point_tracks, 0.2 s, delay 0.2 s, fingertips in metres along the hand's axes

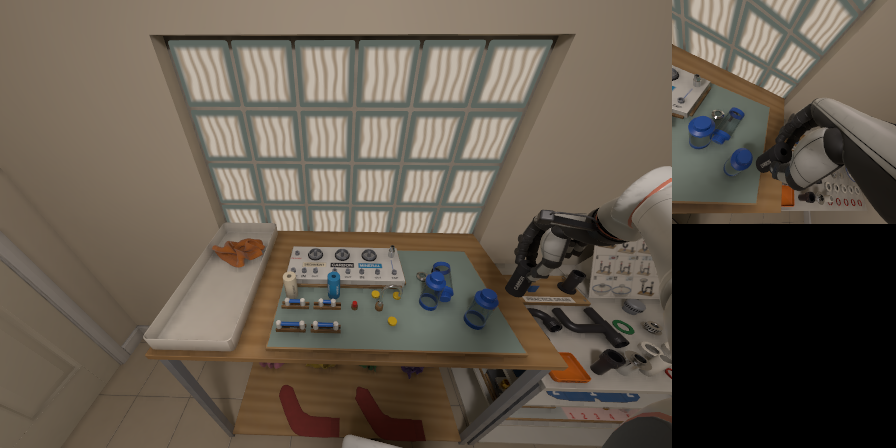R 473 105 575, 1 81 58, 33 -55 77, 33, tips 22 40 176, 33 94 178, 9 94 178, -14 61 79, -31 59 72. Base. Camera 697, 0 -81 -58
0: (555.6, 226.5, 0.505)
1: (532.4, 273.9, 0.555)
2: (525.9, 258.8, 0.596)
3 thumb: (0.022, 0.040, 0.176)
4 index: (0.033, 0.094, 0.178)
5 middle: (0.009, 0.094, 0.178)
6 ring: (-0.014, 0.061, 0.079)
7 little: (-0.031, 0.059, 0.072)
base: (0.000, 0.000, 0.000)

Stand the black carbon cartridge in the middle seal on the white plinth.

0: (502.6, 212.2, 0.547)
1: (485.6, 255.6, 0.602)
2: (481.7, 245.9, 0.632)
3 thumb: (0.022, 0.052, 0.173)
4 index: (0.033, 0.088, 0.176)
5 middle: (0.009, 0.088, 0.175)
6 ring: (-0.014, 0.062, 0.079)
7 little: (-0.030, 0.059, 0.073)
